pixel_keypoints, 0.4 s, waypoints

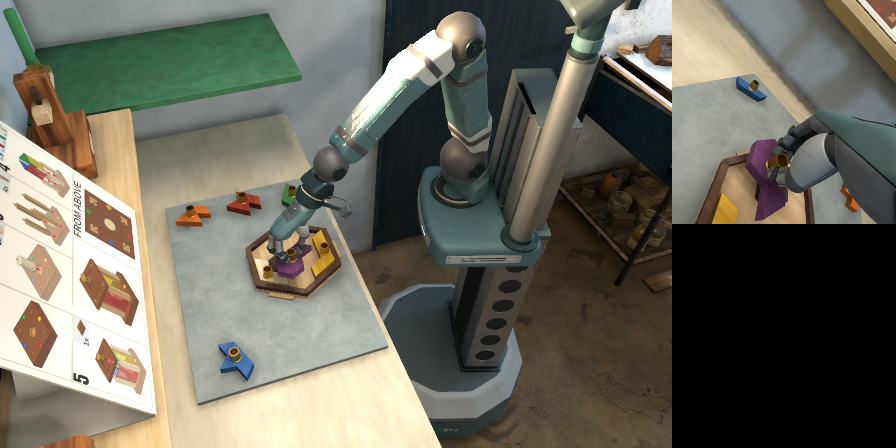R -102 67 1237, 1 70 72, -89 33 -31, 15, tips 15 31 124, 24 60 126, 6 61 125. Base. Camera 1058, -1 -69 -72

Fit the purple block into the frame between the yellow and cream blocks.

R461483510468536507461540511t502512496i499492497m500495498 B500500500
